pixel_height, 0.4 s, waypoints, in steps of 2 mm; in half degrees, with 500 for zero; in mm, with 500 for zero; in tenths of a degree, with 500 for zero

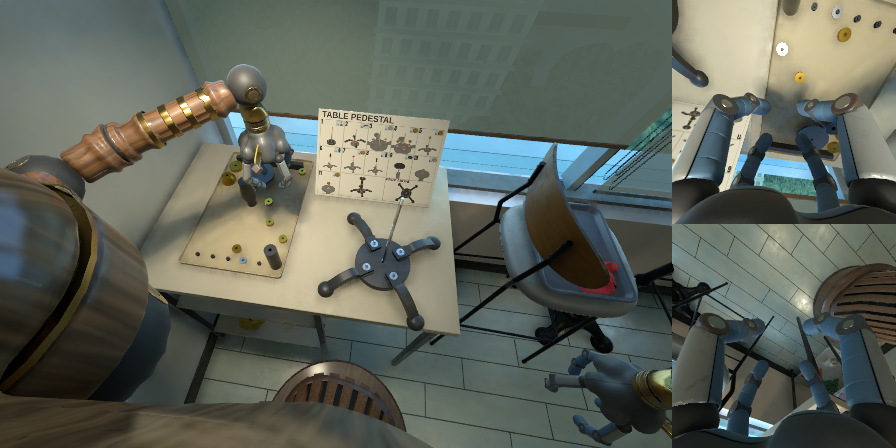R 558 768 31, 0 100 0, -95 0 31, 80, tips 0 -50 179, 50 0 179, 0 50 179, -50 0 179. L -188 632 580, 1 100 0, -67 1 -74, 59, tips 0 39 179, 40 0 179, 0 -40 179, -39 0 179. Base. Camera 1702, 0 84 55, 100 0 0

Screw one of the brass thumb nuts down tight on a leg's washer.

R577394467500500500499t500500500i500500500m500500500r500500500 L266198498505452488487t500494500i494500500m500506500r507500500 B500500500
